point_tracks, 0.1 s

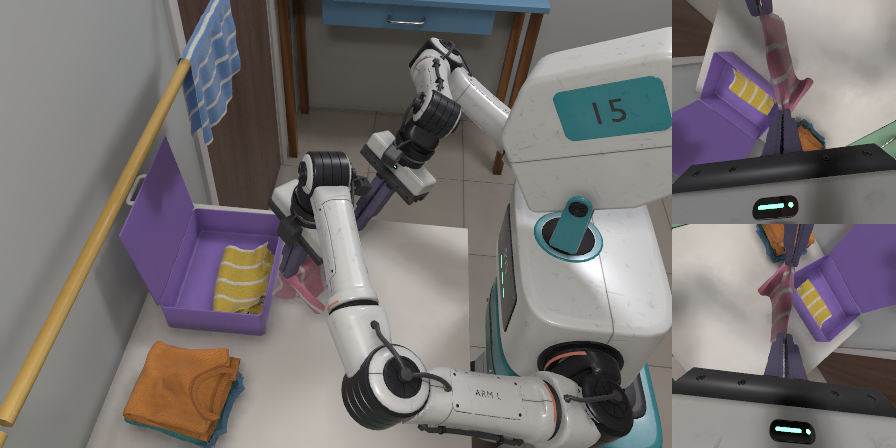R 39 -4 1142, -47 66 59, -62 -72 31, 4. L -80 75 1070, -25 56 79, 62 72 -31, 2. Base. Camera 1054, 0 -67 -74
0: (390.6, 174.6, 1.071)
1: (360.6, 225.6, 1.138)
2: (352.2, 216.1, 1.146)
10: (303.2, 228.0, 0.976)
11: (292.0, 271.6, 1.067)
12: (284.4, 262.2, 1.074)
base: (0.000, 0.000, 0.000)

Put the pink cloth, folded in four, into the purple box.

0: (384.3, 165.7, 1.083)
1: (353.5, 216.4, 1.149)
2: (343.7, 206.5, 1.154)
10: (308.1, 225.8, 0.975)
11: (292.0, 267.2, 1.067)
12: (284.2, 258.9, 1.071)
